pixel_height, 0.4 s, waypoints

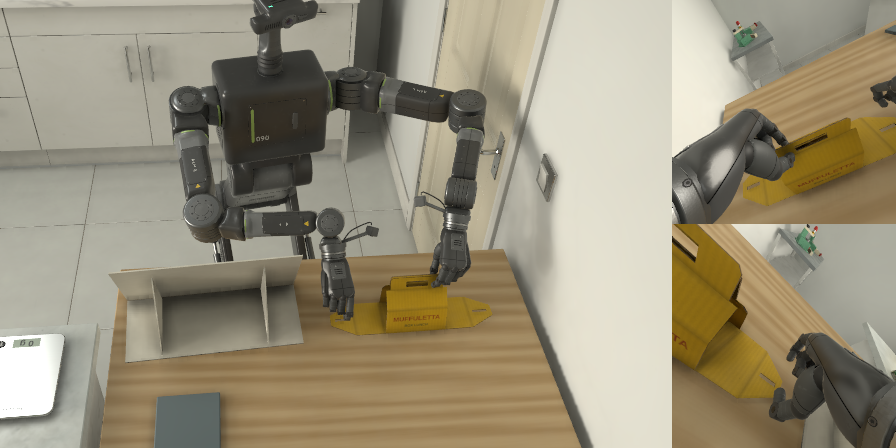R 80 1421 1197, -1 100 -6, 22 -6 -97, 29, tips 16 17 107, 17 77 108, 6 43 74, -10 40 66, -22 39 60. L 301 1343 1231, -25 97 -4, -15 1 99, 0, tips 17 -37 123, 17 -57 124, 6 -44 69, -10 -40 62, -22 -40 56. Base. Camera 1466, 3 69 73, 100 -5 0

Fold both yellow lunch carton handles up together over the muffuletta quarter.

R336312033503505501500t500499500i500500500m500500500r500500500l500500500 L433282115500500500500t500476490i503524489m500500497r500499497l500499497 B500500500
